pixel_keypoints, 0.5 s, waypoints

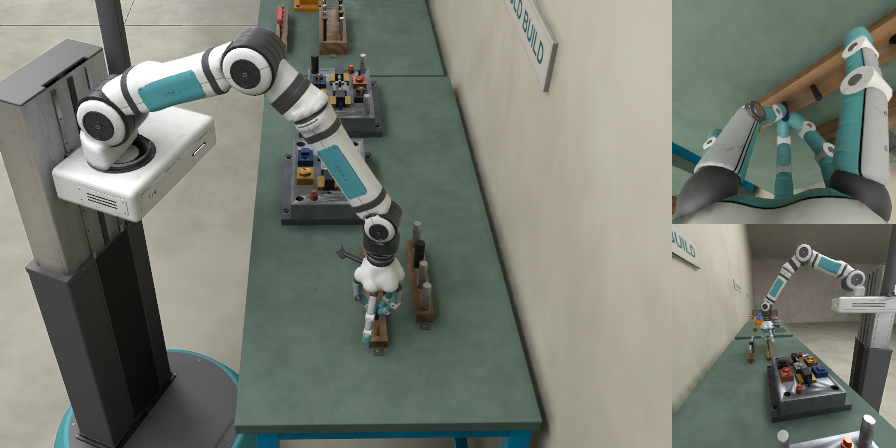R 92 186 1740, -1 77 64, 100 -2 4, 5, tips 0 -9 146, 94 -30 143, 7 10 146, -6 8 146, -92 -30 144. Base. Camera 2164, 1 -77 -64

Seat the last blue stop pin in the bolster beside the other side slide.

R542534488535595489544594489t500514492i499500501m492489492r508489492l502500501 B500500500
